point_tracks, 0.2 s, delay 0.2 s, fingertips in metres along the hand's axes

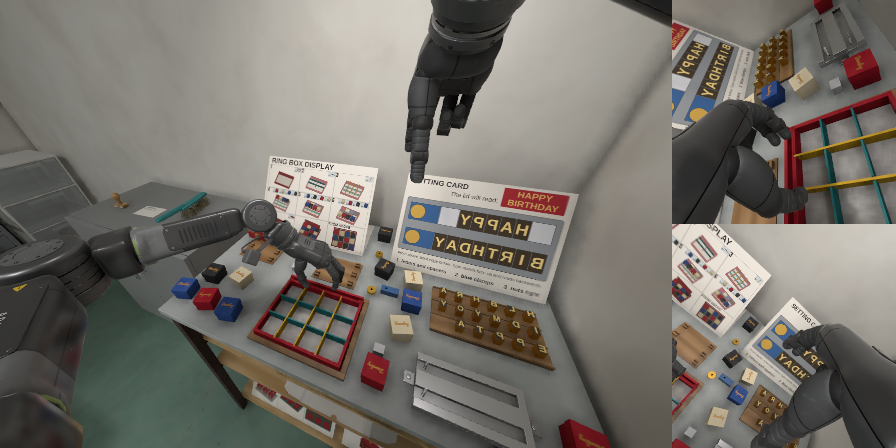R 110 -92 306, 2 82 58, 25 -56 79, 96, tips 15 -12 123, 24 105 124, 6 106 125, -10 40 66, -21 39 59. L -39 147 556, 13 83 55, -99 5 16, 56, tips 15 -11 124, 24 -82 125, 6 -82 125, -10 -40 66, -21 -39 60. Base. Head 15 31. Camera 543, -2 -82 -58
0: (437.0, 43.1, 0.237)
1: (416.8, 171.6, 0.260)
2: (414.3, 143.6, 0.352)
3 thumb: (0.015, -0.012, 0.123)
4 index: (0.024, 0.105, 0.124)
5 middle: (0.006, 0.106, 0.125)
6 ring: (-0.010, 0.040, 0.066)
7 little: (-0.021, 0.039, 0.059)
10: (310.1, 245.1, 0.490)
11: (304.6, 282.6, 0.561)
12: (334.6, 282.2, 0.550)
13 thumb: (0.015, -0.011, 0.124)
14 index: (0.024, -0.082, 0.125)
15 middle: (0.006, -0.082, 0.125)
16 ring: (-0.010, -0.040, 0.066)
17 little: (-0.021, -0.039, 0.060)
base: (0.000, 0.000, 0.000)
head: (0.259, 0.544)

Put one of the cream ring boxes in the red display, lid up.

0: (437.8, 43.5, 0.238)
1: (417.5, 171.6, 0.261)
2: (414.8, 143.7, 0.352)
4 index: (0.023, 0.106, 0.124)
6 ring: (-0.010, 0.040, 0.067)
7 little: (-0.021, 0.039, 0.060)
10: (331.5, 240.7, 0.496)
11: (322.6, 281.1, 0.560)
12: (352.0, 273.8, 0.569)
15 middle: (0.006, -0.083, 0.125)
17 little: (-0.021, -0.039, 0.059)
